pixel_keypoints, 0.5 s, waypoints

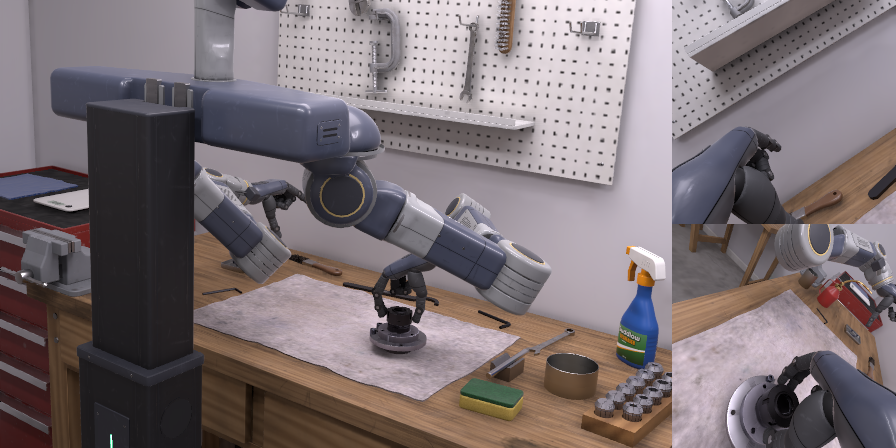R 124 173 1700, -4 97 25, -90 -15 41, 53, tips 15 13 124, 24 81 125, 6 81 125, -10 41 65, -22 39 59. L -102 -17 2044, 49 69 53, -58 71 -40, 69, tips 15 10 123, 15 -104 124, 6 -43 75, -10 -41 67, -21 -39 59. Base. Camera 677, 4 -97 -26

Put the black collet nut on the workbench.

R566543500565641488558622512t501500500i500500500m500500500r500500501l500500500 L429433500443510500468467501t500500500i500500500m500500500l500500500 B500500500
